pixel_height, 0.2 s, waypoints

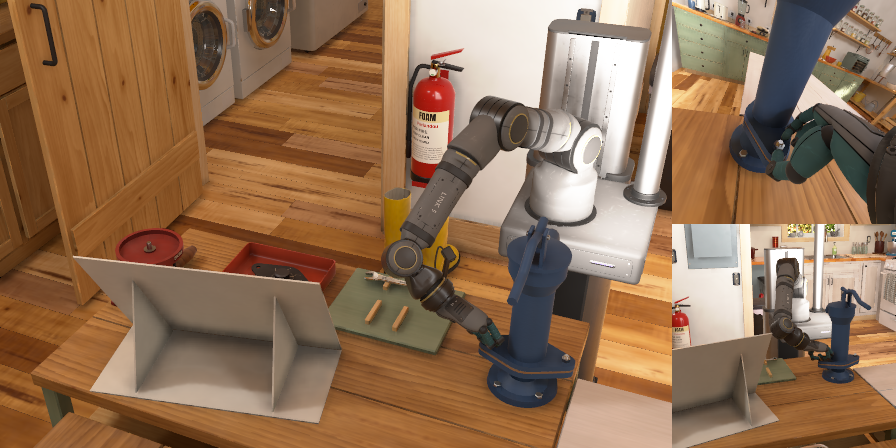R 249 959 1136, 45 88 15, 56 -15 -81, 10, tips 14 22 90, 15 52 91, 5 36 62. Base. Camera 1035, -1 53 85, 100 2 0

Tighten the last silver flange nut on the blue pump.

R488340074501471491499t500501500i500497500m500500500 B500500500
